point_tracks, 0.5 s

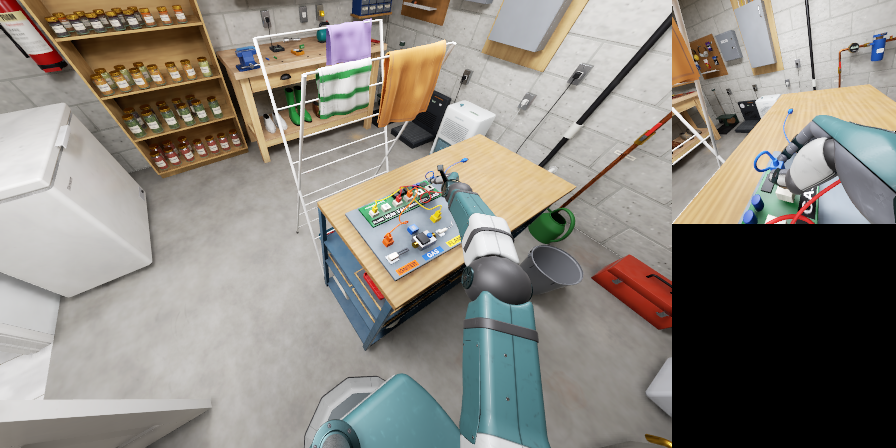R 391 -179 899, -38 -18 91, 89 -35 30, 2, tips 15 35 124, 16 59 125, 7 45 64. Base. Head 58 52. Camera 684, 0 -62 -79
0: (458.8, 178.1, 0.790)
1: (430.4, 179.1, 0.896)
2: (434.5, 177.5, 0.902)
3: (0.015, 0.035, 0.124)
4: (0.016, 0.059, 0.125)
5: (0.007, 0.045, 0.064)
base: (0.000, 0.000, 0.000)
head: (1.013, 0.908)

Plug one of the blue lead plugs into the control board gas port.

0: (458.4, 180.7, 0.796)
1: (430.5, 182.0, 0.903)
2: (434.3, 180.5, 0.909)
3: (0.016, 0.042, 0.122)
4: (0.016, 0.053, 0.123)
5: (0.006, 0.044, 0.064)
head: (1.010, 0.907)
